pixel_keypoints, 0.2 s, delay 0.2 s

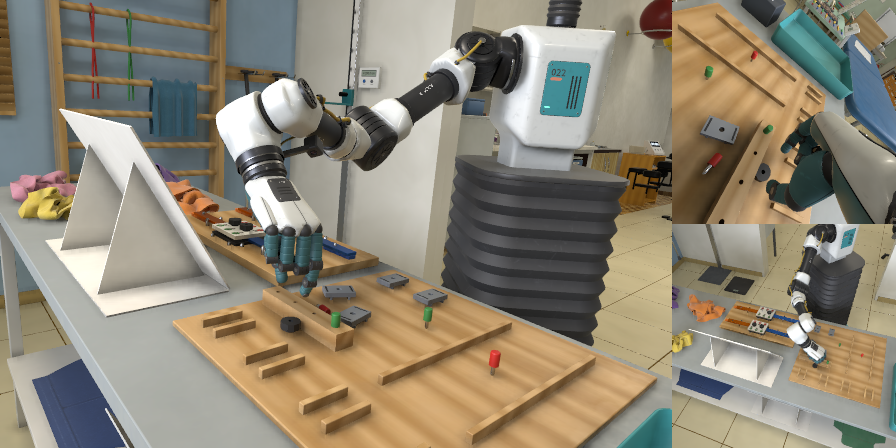R -57 75 658, -7 97 24, 63 23 -75, 23, tips 15 20 124, 15 74 125, 6 43 74, -10 40 66, -21 39 60. Base. Camera 315, 7 -97 -24

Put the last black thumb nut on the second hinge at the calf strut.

R457501513444619515463638511t500500500i500500500m500500500r500500500l501500499 B500500500
